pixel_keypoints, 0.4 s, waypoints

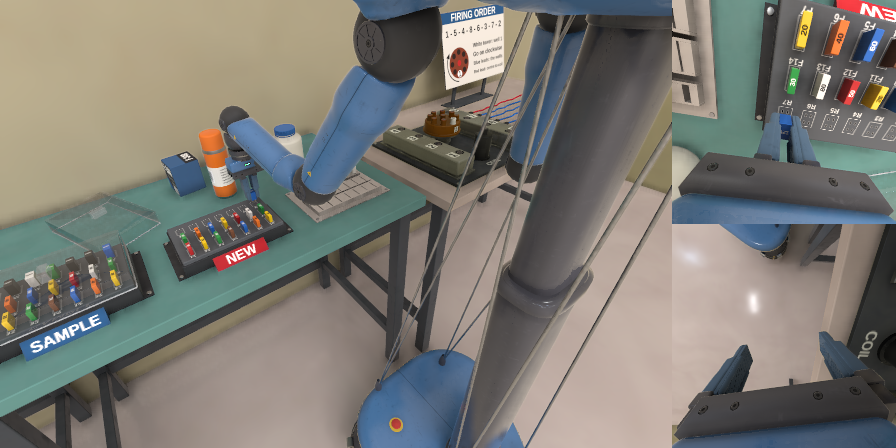R 670 -208 1162, 6 80 60, -74 -36 56, 94. L -252 -91 1040, 6 80 60, -82 38 -42, 15. Base. Camera 614, -6 -80 -60

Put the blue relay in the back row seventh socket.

R708355500 L408403505413458508419455501 B500500500
